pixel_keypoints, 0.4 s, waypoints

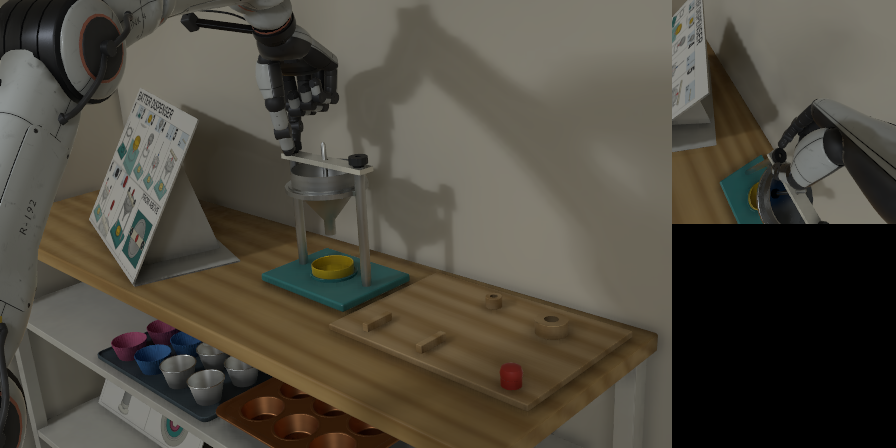R -71 -138 1346, 8 94 33, 29 -34 90, 16, tips 18 39 177, 25 91 178, 10 63 100, -14 58 89, -31 58 80. Camera 539, -8 -94 -33

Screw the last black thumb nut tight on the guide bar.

R448260500453373505458369494t488515500i513486498m500500500r500500500l500500500
